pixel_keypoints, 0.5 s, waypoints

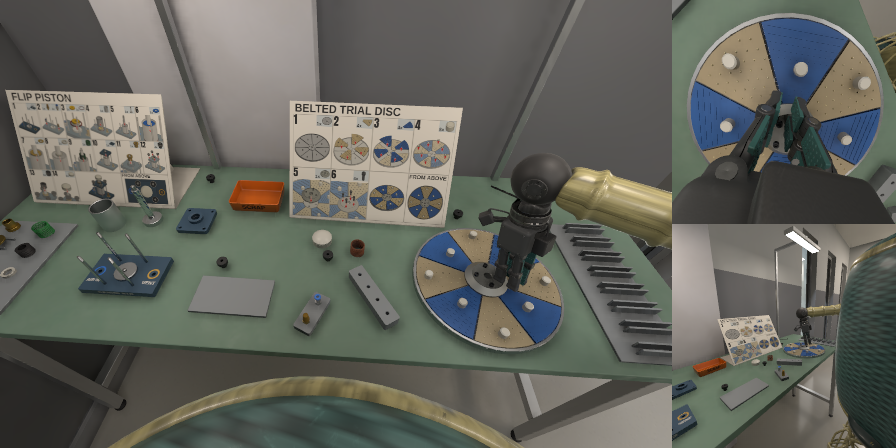R 373 110 655, 12 81 58, -84 40 -38, 16. Base. Head 17 47. Camera 611, 0 -69 -73

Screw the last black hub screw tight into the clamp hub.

R686509502675572495669578506 E500500
